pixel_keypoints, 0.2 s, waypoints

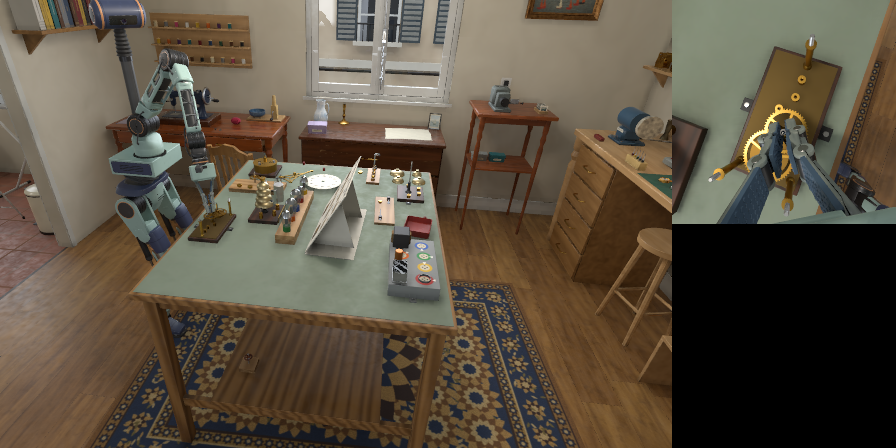R -530 -68 1706, 15 97 18, -89 21 -40, 7. Base. Camera 890, 2 -87 -50

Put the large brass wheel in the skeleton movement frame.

R368432500378473501369475498 B500500500
